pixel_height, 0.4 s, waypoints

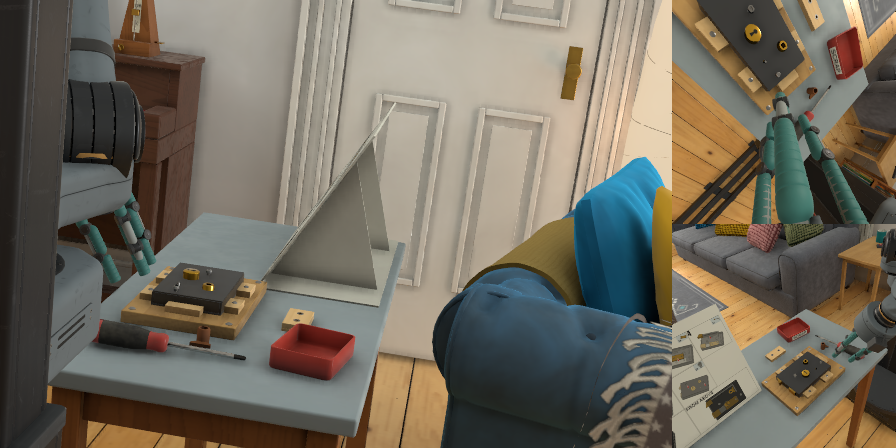R -219 445 1435, 47 88 -3, 88 -47 3, 48. Camera 529, 3 24 97, 99 -12 0

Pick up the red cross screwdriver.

R096276079453437474500
